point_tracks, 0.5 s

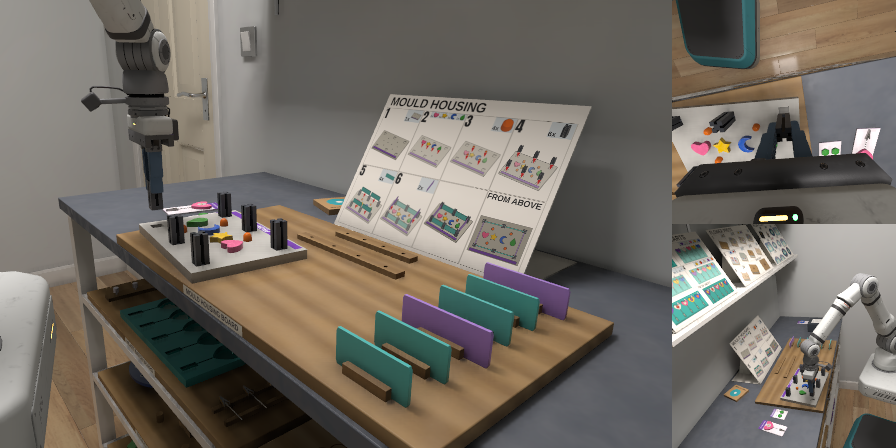R -322 -70 890, -2 96 29, -57 -25 78, 19. Camera 305, 2 -96 -29
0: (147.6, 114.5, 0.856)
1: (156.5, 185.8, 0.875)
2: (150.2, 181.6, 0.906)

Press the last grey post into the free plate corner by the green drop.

0: (148.2, 129.5, 0.863)
1: (155.3, 198.8, 0.889)
2: (152.0, 196.4, 0.905)
